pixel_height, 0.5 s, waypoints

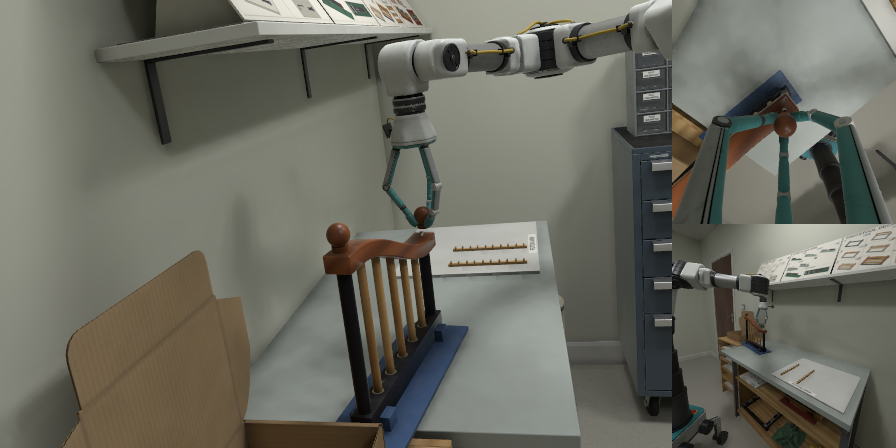R 120 316 1149, 0 100 -1, 100 0 -3, 17, tips 0 -14 198, 14 9 199, -12 7 199. Base. Camera 560, -4 25 97, 99 14 0

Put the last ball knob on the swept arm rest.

R420223236501500500485t500508498i486493494m513494495 B500500500
